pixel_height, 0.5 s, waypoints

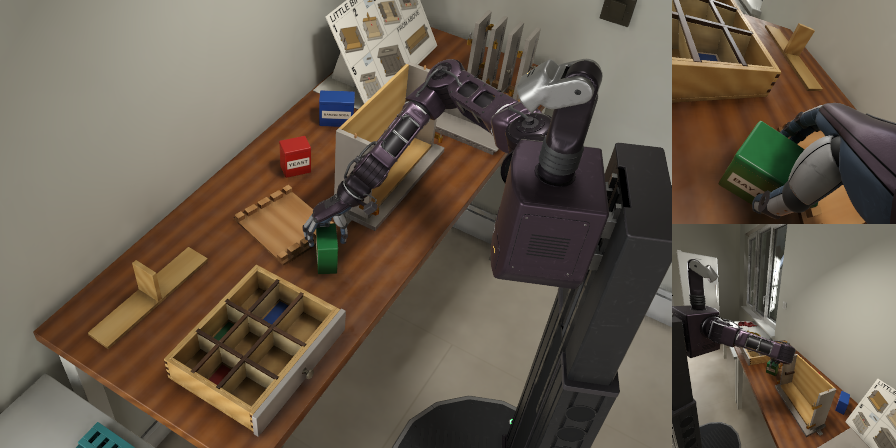R 6 1320 1223, 1 98 -18, -100 0 -6, 60, tips 13 3 105, 20 76 105, 5 76 105, -8 34 55, -17 33 50. Base. Camera 1396, 1 72 69, 100 -2 0

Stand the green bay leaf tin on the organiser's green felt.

R326239075500500500490t500505500i500496500m500495500l500500500 B500500500
